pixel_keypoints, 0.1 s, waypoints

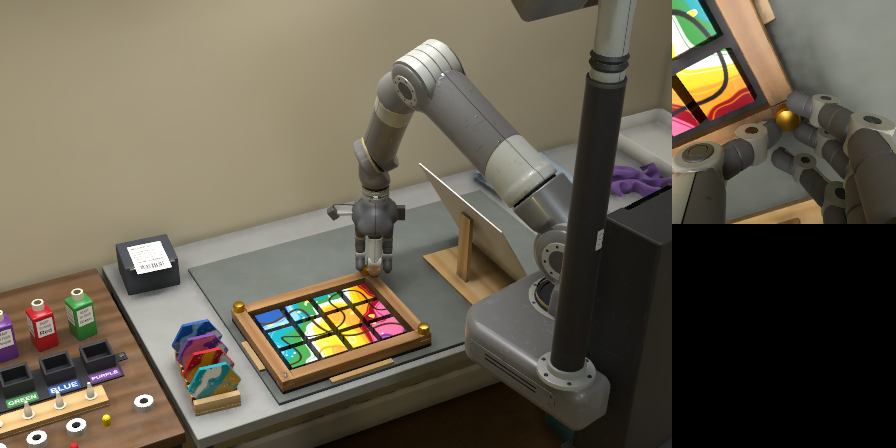R 84 91 2326, 0 85 53, 1 -53 85, 10, tips 0 -14 174, 30 11 178, 0 19 178, -30 -1 173. Base. Camera 1363, -1 -85 -52

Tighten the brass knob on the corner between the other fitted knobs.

R537493501537565502537558499t500519491i500488495m500486495r500500500 B500500500
